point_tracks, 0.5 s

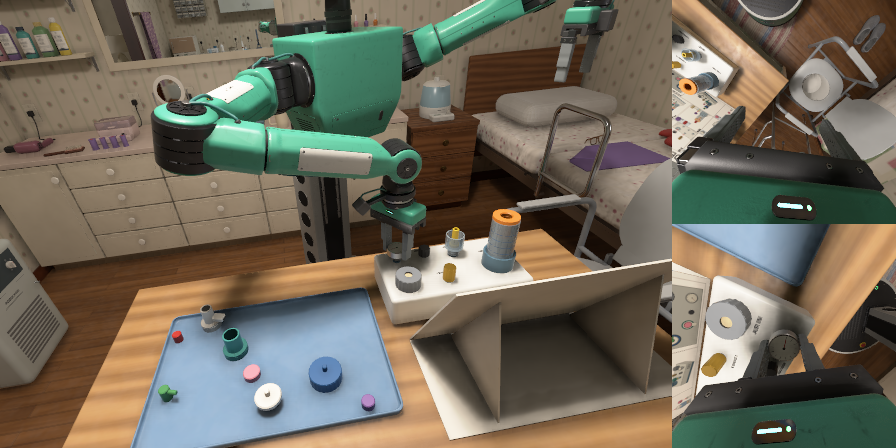R 135 55 778, 8 84 53, -68 -35 65, 43. L 518 -333 764, 8 84 53, 78 -38 49, 110. Base. Camera 579, -8 -84 -53
0: (396.4, 200.5, 0.714)
1: (407.3, 253.7, 0.758)
2: (384.8, 242.5, 0.798)
10: (590.3, 5.3, 0.700)
11: (585.9, 65.2, 0.796)
12: (559.2, 75.2, 0.732)
base: (0.000, 0.000, 0.000)

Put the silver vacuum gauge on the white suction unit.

0: (396.4, 200.4, 0.713)
1: (410.0, 255.0, 0.752)
2: (382.2, 241.1, 0.803)
10: (590.1, 5.5, 0.700)
11: (585.8, 65.4, 0.796)
12: (559.1, 75.4, 0.732)
